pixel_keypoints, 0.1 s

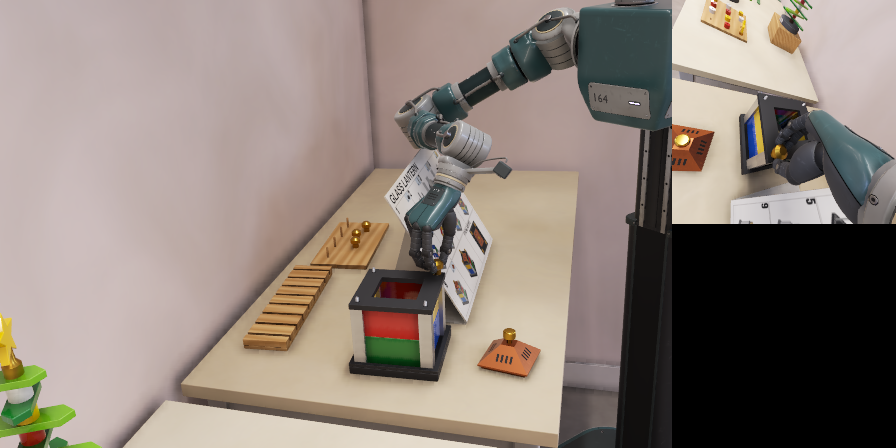R 184 69 1298, 9 93 35, -78 29 -55, 18, tips 14 30 124, 25 64 126, 6 62 125, -10 43 56, -22 42 51. Base. Camera 714, -9 -93 -36

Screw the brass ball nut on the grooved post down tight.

R597464499605549504594562495t500498500i500500500m500501500r500500500l501499501 B500500500
